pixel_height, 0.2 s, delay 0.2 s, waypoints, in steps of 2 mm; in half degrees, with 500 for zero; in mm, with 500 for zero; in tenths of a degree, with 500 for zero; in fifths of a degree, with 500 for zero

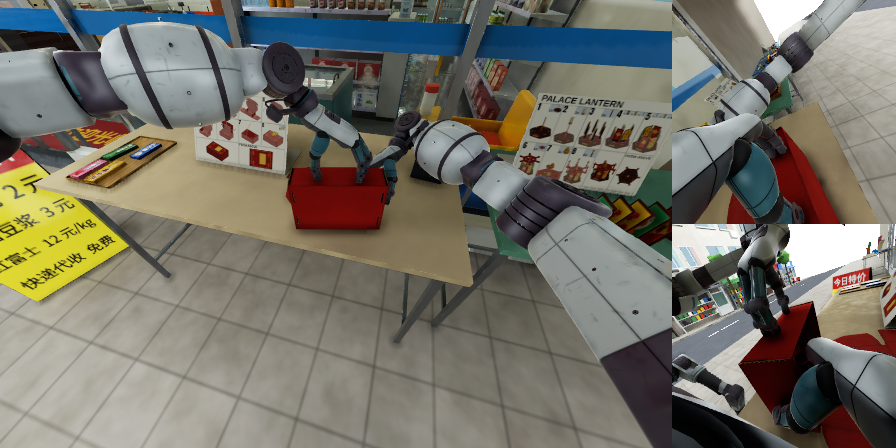R 130 452 510, 4 64 -77, -100 1 -4, 37, tips 21 37 153, 30 98 155, 5 90 155. L 7 347 488, 1 100 0, -100 1 1, 88, tips 21 -4 153, 30 -111 155, 6 -114 154. Base. Head 0 48. Camera 1342, 0 74 67, 100 0 0

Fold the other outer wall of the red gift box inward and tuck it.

R378198445500507500496t500503500i500499500m500498499 L337175495500499501501t500501501i500499500m500501500 B500500500
